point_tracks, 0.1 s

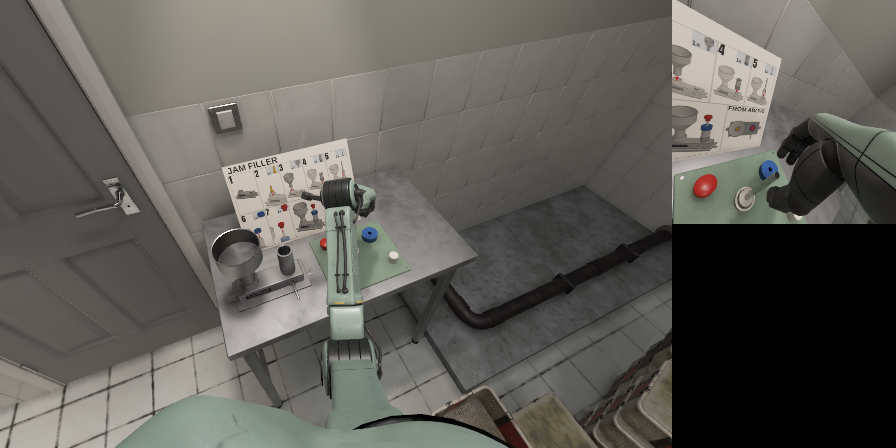R 54 -17 924, 3 61 79, 45 -72 54, 46, tips 19 24 149, 30 89 150, 8 89 150, -13 48 79. Base. Head 45 48. Camera 853, 0 -67 -74
0: (353.5, 189.5, 0.829)
1: (348.2, 225.4, 0.906)
2: (357.4, 209.8, 0.942)
3: (0.019, 0.024, 0.149)
4: (0.030, 0.089, 0.150)
5: (0.008, 0.089, 0.150)
6: (-0.013, 0.048, 0.079)
base: (0.000, 0.000, 0.000)
head: (0.779, 0.837)

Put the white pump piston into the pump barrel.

0: (352.8, 194.4, 0.842)
1: (348.8, 227.5, 0.923)
2: (355.8, 215.5, 0.951)
3: (0.019, 0.031, 0.149)
4: (0.030, 0.083, 0.150)
5: (0.008, 0.083, 0.150)
6: (-0.013, 0.049, 0.079)
head: (0.777, 0.837)
